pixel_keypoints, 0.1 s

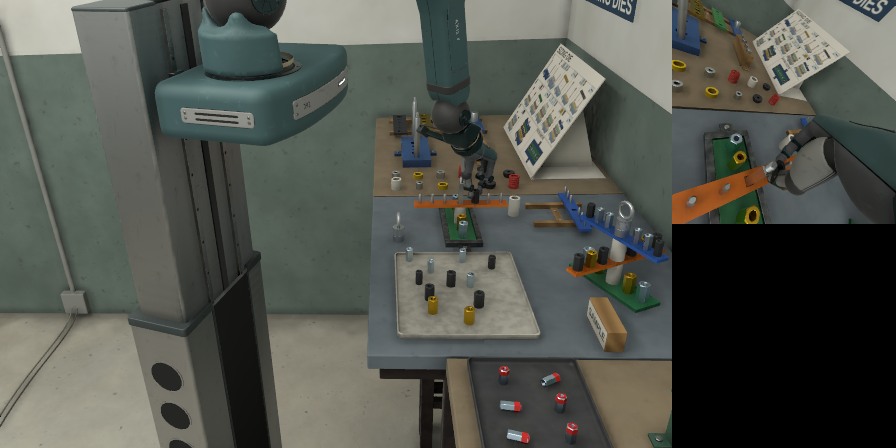R 312 -75 1372, 2 87 50, 82 -29 49, 5, tips 15 32 124, 16 59 126, 6 45 63. Base. Camera 662, -4 -89 -46

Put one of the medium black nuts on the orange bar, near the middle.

R643374500635450501641446499t500500500i500501500m500500500 B500500500
